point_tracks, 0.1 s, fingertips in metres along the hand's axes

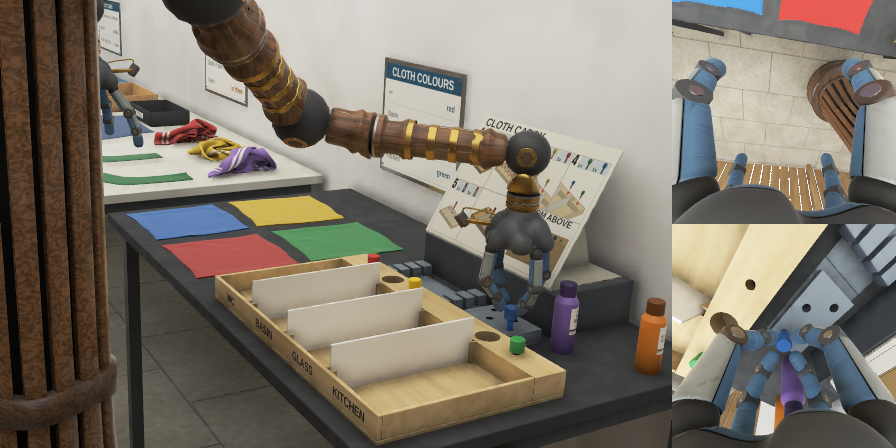R 330 144 1697, -4 96 29, 92 -8 39, 31, tips 0 -25 179, 25 0 179, 0 25 179, -25 0 179. L -545 -193 2011, -3 96 28, 99 7 -13, 195, tips 0 110 179, 110 0 179, 0 -110 179, -110 0 179. Base. Camera 1521, 3 -96 -29
0: (517.7, 239.0, 1.662)
1: (499.9, 301.5, 1.687)
2: (522.7, 298.4, 1.706)
3 thumb: (0.000, -0.025, 0.179)
4 index: (0.025, 0.000, 0.179)
5 middle: (0.000, 0.025, 0.179)
6 ring: (-0.025, 0.000, 0.179)
10: (87.0, 82.0, 1.977)
11: (136.1, 139.1, 1.997)
12: (43.4, 133.3, 2.025)
13 thumb: (0.000, 0.110, 0.179)
14 index: (0.110, 0.000, 0.179)
15 middle: (0.000, -0.110, 0.179)
16 ring: (-0.110, 0.000, 0.179)
base: (0.000, 0.000, 0.000)

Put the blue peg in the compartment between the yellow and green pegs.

0: (517.2, 242.1, 1.663)
1: (499.4, 304.5, 1.688)
2: (522.3, 301.4, 1.708)
10: (87.0, 82.0, 1.977)
11: (136.0, 139.1, 1.997)
12: (43.4, 133.3, 2.025)
